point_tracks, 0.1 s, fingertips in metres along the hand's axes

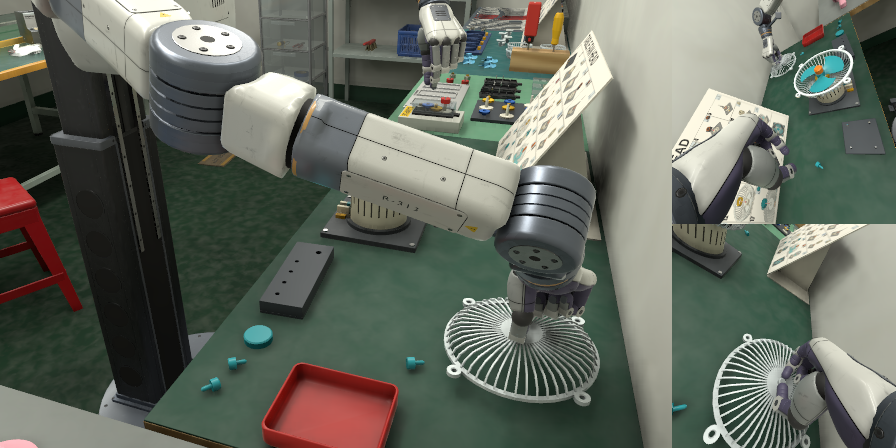R 217 123 636, -1 88 47, 55 -39 74, 1, tips 18 34 107, 19 56 108, 6 43 67, -10 41 60, -21 40 54. L 185 -280 1072, 0 88 48, -20 -47 86, 5, tips 15 -32 125, 15 -62 125, 6 -43 74, -10 -40 66, -21 -39 60. Base. Camera 459, 0 -88 -48
0: (542.8, 239.8, 0.579)
1: (520.9, 334.8, 0.628)
2: (526.3, 325.1, 0.644)
3 thumb: (0.018, 0.034, 0.107)
4 index: (0.019, 0.056, 0.108)
5 middle: (0.006, 0.043, 0.067)
6 ring: (-0.010, 0.041, 0.060)
7 little: (-0.021, 0.040, 0.054)
10: (435.2, 13.7, 1.015)
11: (427.9, 77.5, 1.083)
12: (432.4, 80.7, 1.061)
13 thumb: (0.015, -0.032, 0.125)
14 index: (0.015, -0.062, 0.125)
15 middle: (0.006, -0.043, 0.074)
16 ring: (-0.010, -0.040, 0.066)
17 little: (-0.021, -0.039, 0.060)
base: (0.000, 0.000, 0.000)

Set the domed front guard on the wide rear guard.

0: (525.2, 201.7, 0.593)
1: (506.0, 297.5, 0.642)
2: (511.4, 289.1, 0.657)
3 thumb: (0.018, 0.036, 0.105)
4 index: (0.020, 0.053, 0.106)
5 middle: (0.006, 0.043, 0.068)
6 ring: (-0.010, 0.041, 0.059)
10: (435.1, 13.6, 1.015)
11: (427.8, 77.5, 1.083)
12: (432.2, 80.7, 1.061)
14 index: (0.015, -0.061, 0.125)
